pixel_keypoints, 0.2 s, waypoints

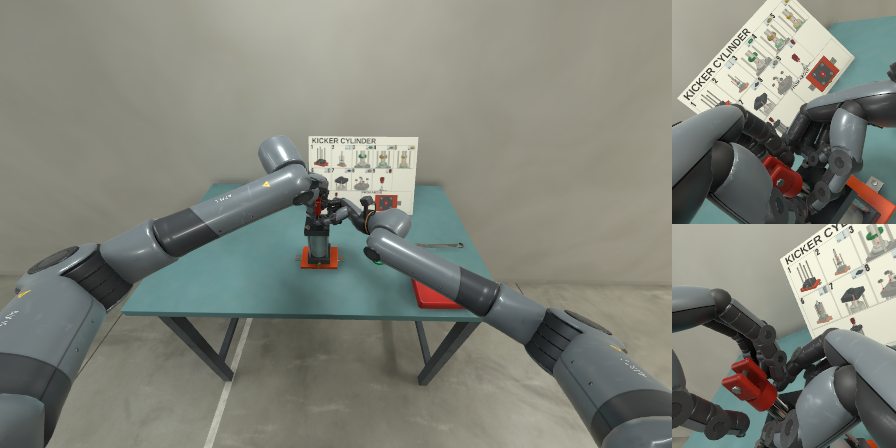R -47 -22 694, -94 24 23, 4 -60 80, 18, tips 16 22 124, 26 70 125, 6 44 75, -13 40 67. L -54 -44 666, 0 74 67, -36 63 -69, 35, tips 17 -21 124, 26 -72 125, 6 -73 124, -15 -73 121. Base. Head 0 42. Camera 633, 0 -74 -67

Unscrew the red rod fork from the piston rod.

R523471500482492505484482495t501506500i500497500m500500500r500500501 L477417500476482504483467496t500496500i500505500m500503500r500504500 B500500500 E500500
